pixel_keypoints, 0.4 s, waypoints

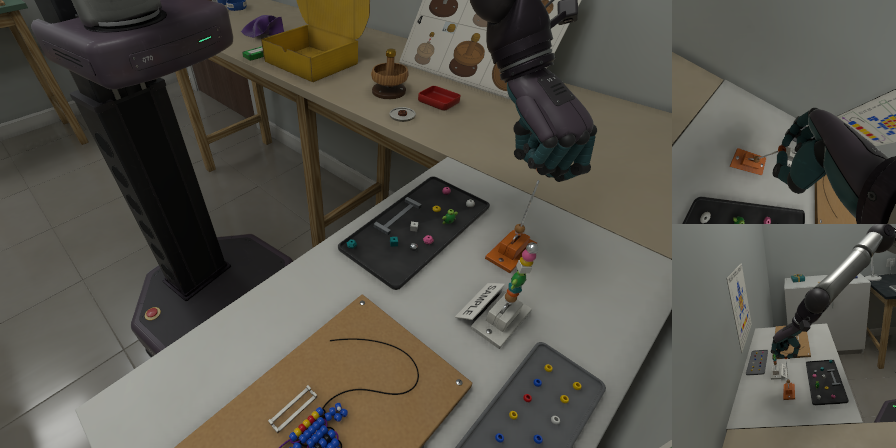R 275 -65 530, 4 73 68, 54 56 -63, 3, tips 18 33 107, 18 57 109, 7 45 63, -10 43 56, -22 42 51. Camera 477, -4 -73 -68

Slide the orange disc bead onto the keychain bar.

R733313516694432511706442517t500502498i501494497m500500500r500500500l501499501
